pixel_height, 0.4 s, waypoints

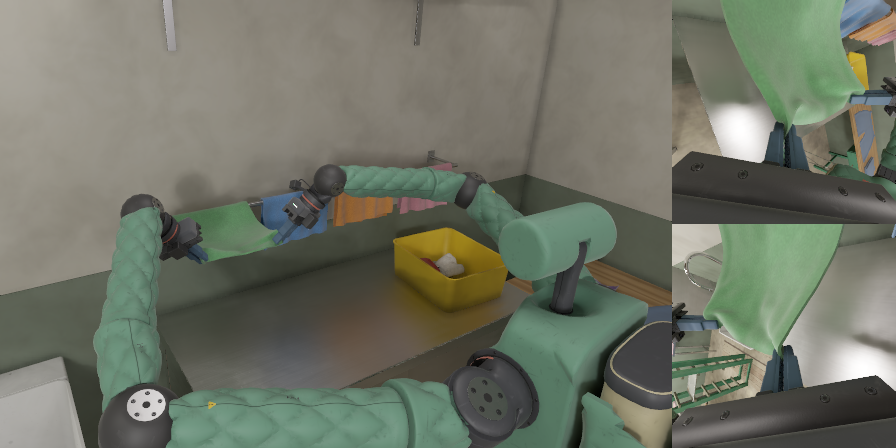R -138 578 1220, -64 75 -17, 38 51 77, 3. L -317 578 1104, 41 75 51, 87 -50 3, 4. Base. Camera 948, 1 40 92, 100 -3 0

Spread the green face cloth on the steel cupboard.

R291240391493500495497 L210259391493500495496
